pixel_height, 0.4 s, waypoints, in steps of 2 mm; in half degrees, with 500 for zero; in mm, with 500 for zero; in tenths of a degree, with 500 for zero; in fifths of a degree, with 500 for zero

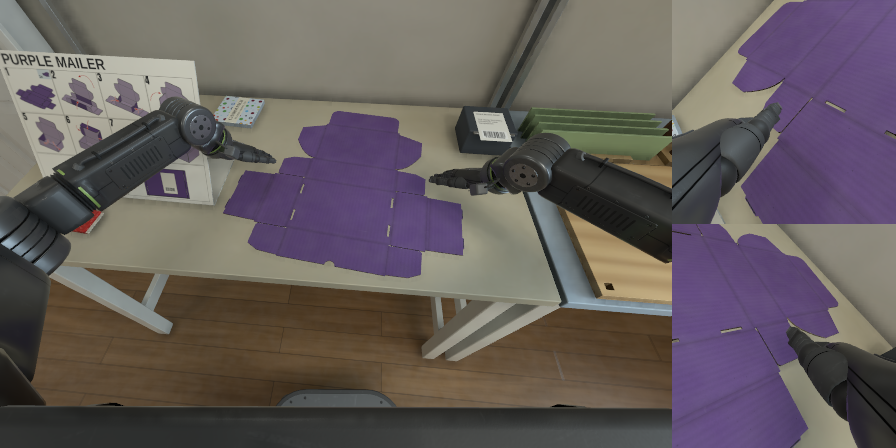R 249 498 389, -8 98 -15, -29 12 95, 22, tips 47 87 62, 22 117 86, 4 126 89, -15 121 82, -34 105 70. L -196 505 465, 2 97 -25, -44 -21 -87, 23, tips 47 -87 62, 22 -117 85, 3 -129 85, -15 -122 82, -33 -104 71. Base. Head 0 55. Camera 1374, 0 83 56, 100 0 0

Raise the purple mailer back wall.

R456212434490508499501t501500500i501503495m500502497r500500500l500500500 L250180434500500500501t500500500i501497496m500500500r500500500l500500500 B500500500
